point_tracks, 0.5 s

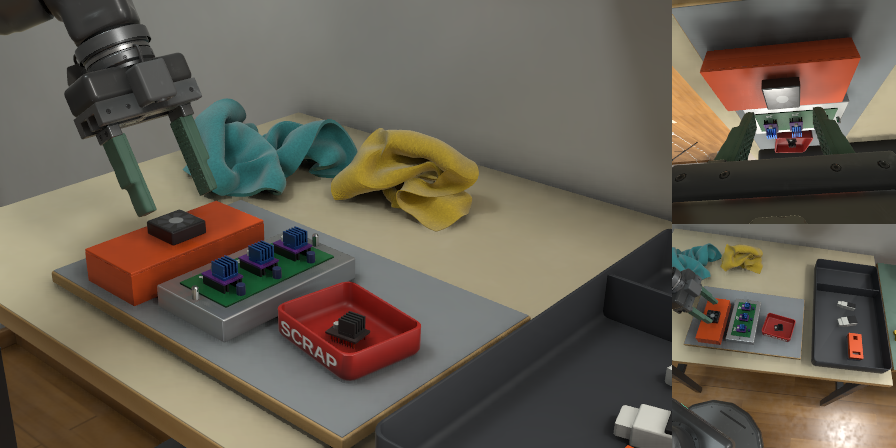R -150 -31 890, 39 92 2, 69 -30 66, 60. Camera 431, 0 -91 -41
0: (122.7, 70.0, 0.888)
1: (137.6, 202.4, 0.864)
2: (206.9, 178.3, 0.917)

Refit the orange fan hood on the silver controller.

0: (125.6, 99.2, 0.900)
1: (140.3, 230.7, 0.875)
2: (208.6, 205.3, 0.928)
